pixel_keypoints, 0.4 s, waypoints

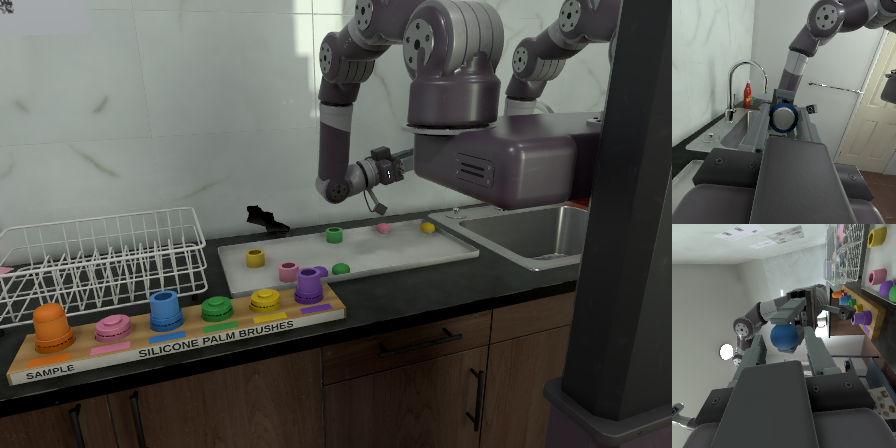R 225 -158 1073, -93 -10 -35, -20 95 24, 56. L 196 -159 1059, 91 -34 25, 35 29 -89, 40. Base. Camera 451, -2 -95 -31

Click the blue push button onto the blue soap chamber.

R632408498594374496586421496 L537421500587399506577395494 B500500500
